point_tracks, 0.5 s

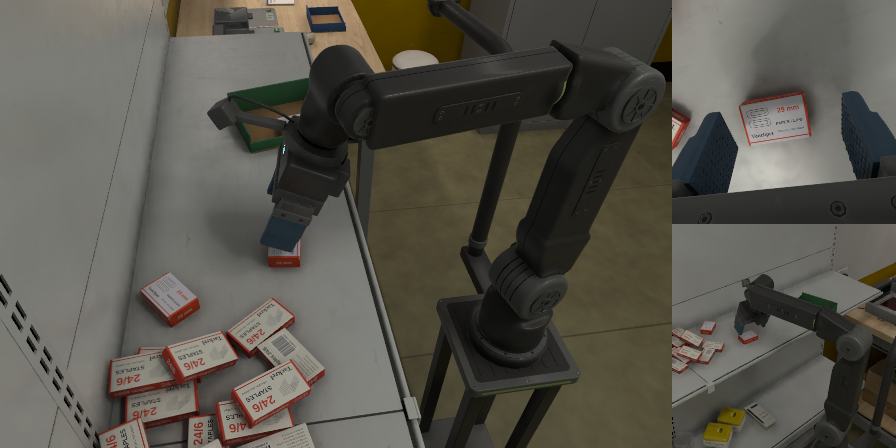R -64 -13 632, -39 68 62, 0 -68 73, 78. Camera 474, 2 -74 -68
0: (318.7, 132.3, 0.558)
1: (278.2, 240.8, 0.597)
2: (283.9, 185.8, 0.668)

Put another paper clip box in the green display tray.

0: (319.6, 138.6, 0.553)
1: (279.0, 248.2, 0.591)
2: (282.7, 192.1, 0.663)
